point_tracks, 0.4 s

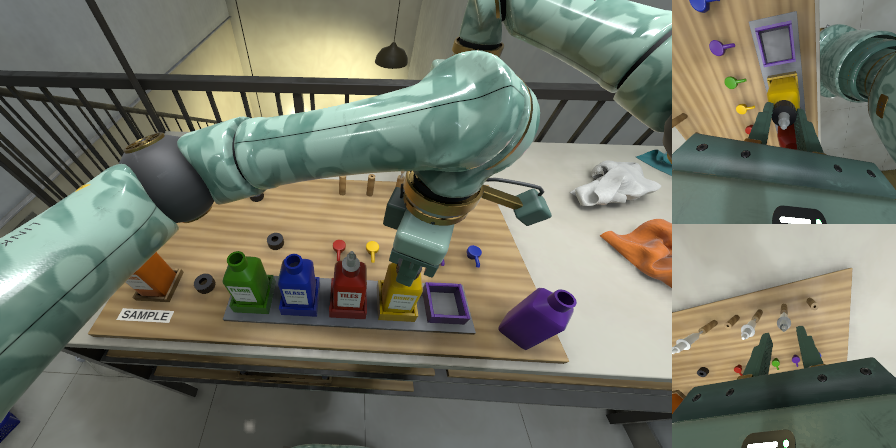R 210 -171 514, 0 64 77, 100 4 -3, 35. L 100 55 365, 0 64 77, -44 69 -58, 31. Base. Head 2 50. Camera 464, 0 -64 -77
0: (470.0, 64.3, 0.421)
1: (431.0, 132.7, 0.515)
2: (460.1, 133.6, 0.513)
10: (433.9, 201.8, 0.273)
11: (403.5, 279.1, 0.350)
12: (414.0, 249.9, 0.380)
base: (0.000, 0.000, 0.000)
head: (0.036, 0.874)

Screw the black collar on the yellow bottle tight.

0: (469.9, 64.4, 0.422)
1: (430.9, 132.8, 0.515)
2: (460.1, 133.7, 0.513)
10: (433.4, 203.0, 0.274)
11: (401.3, 275.3, 0.356)
12: (416.0, 254.8, 0.376)
